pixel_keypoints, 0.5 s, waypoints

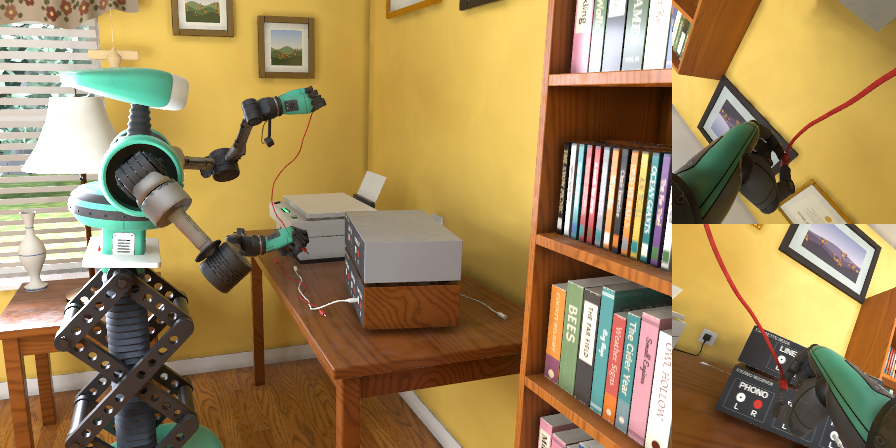R -94 77 1791, 72 49 48, 62 -77 -15, 2, tips 18 34 107, 18 56 108, 7 45 63, -10 42 56, -22 41 51. L -55 -389 1812, 54 -43 73, -83 -12 54, 2, tips 17 -34 107, 19 -56 108, 6 -45 63, -10 -43 56, -22 -42 51. Base. Camera 1380, 0 -98 -22

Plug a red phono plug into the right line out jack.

R438516455472529462473523464t500508495i502490495m500499500r500500500l501500500 L454363525479357524481357526t500495498i501506497m500500500r500500499l500500500
